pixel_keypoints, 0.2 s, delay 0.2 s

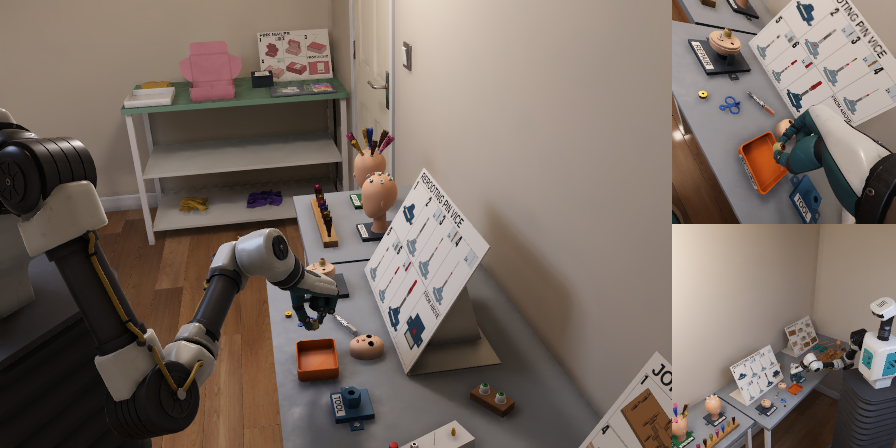R -43 189 1204, 4 90 42, 78 -29 55, 3, tips 15 35 124, 16 60 125, 7 45 63, -10 43 56, -22 41 51. Base. Camera 778, -4 -90 -42

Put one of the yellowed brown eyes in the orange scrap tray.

R475595517474674517482670515t501514495i502487495m500500500r500499500l501499500 B500500500
